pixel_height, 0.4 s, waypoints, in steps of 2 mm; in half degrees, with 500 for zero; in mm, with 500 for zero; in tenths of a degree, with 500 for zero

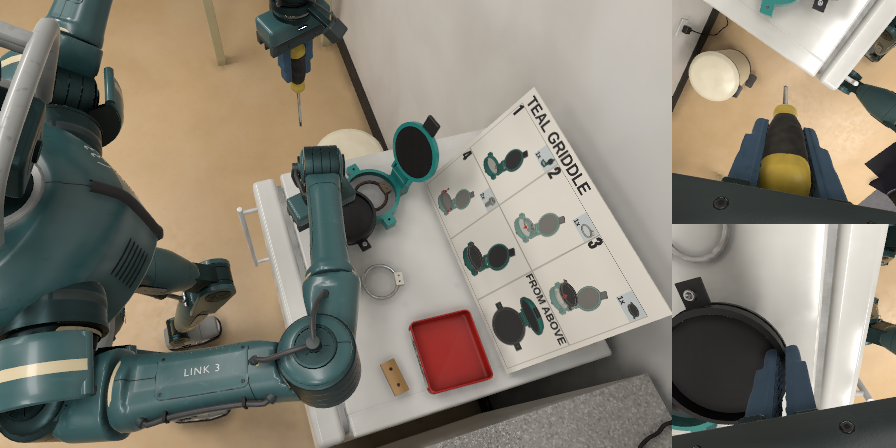R 6 815 388, 1 100 0, -87 1 -50, 5. L -44 631 603, 0 100 -1, -80 0 -60, 29. Base. Camera 1743, 4 90 43, 100 -4 0

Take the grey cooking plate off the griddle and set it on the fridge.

R301253447500500500495 L295068556500500500472 B500500500
